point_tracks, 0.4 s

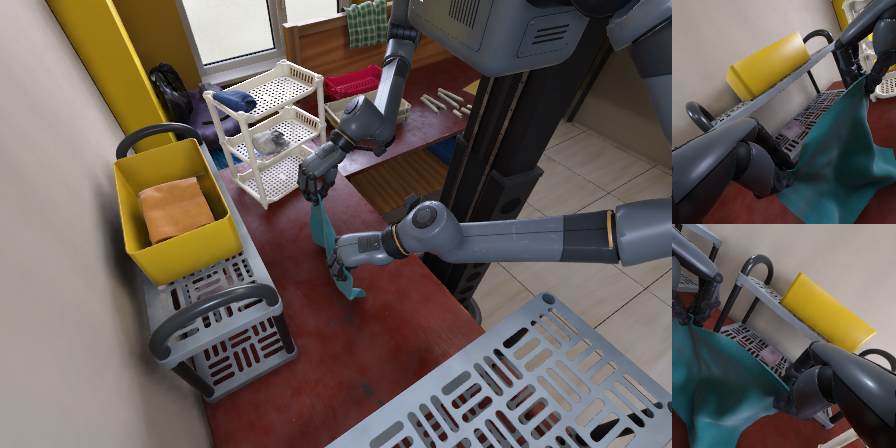R -49 -62 805, -16 77 61, -82 24 -52, 0, tips 16 38 124, 24 51 125, 6 50 125, -13 48 121. L 17 86 696, -24 55 80, 97 10 22, 0, tips 14 -37 124, 24 -51 125, 6 -54 125, -13 -48 121. Base. Camera 743, -3 -66 -75
0: (321.6, 153.5, 0.732)
1: (318.5, 196.9, 0.811)
2: (311.5, 198.5, 0.800)
3: (0.016, 0.038, 0.124)
4: (0.024, 0.051, 0.125)
5: (0.006, 0.050, 0.125)
6: (-0.013, 0.048, 0.121)
10: (359.8, 234.1, 0.600)
11: (347.6, 264.1, 0.698)
12: (338.4, 263.4, 0.694)
13: (0.014, -0.037, 0.124)
14: (0.024, -0.051, 0.125)
15: (0.006, -0.054, 0.125)
16: (-0.013, -0.048, 0.121)
base: (0.000, 0.000, 0.000)

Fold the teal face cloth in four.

0: (311.0, 166.1, 0.750)
1: (306.4, 208.1, 0.826)
2: (299.5, 209.4, 0.815)
3: (0.019, 0.059, 0.116)
4: (0.023, 0.037, 0.119)
5: (0.006, 0.043, 0.122)
6: (-0.012, 0.047, 0.120)
10: (347.0, 249.2, 0.614)
11: (333.3, 276.2, 0.711)
12: (324.4, 275.2, 0.706)
13: (0.019, -0.058, 0.116)
14: (0.023, -0.038, 0.120)
15: (0.006, -0.047, 0.122)
16: (-0.013, -0.047, 0.121)
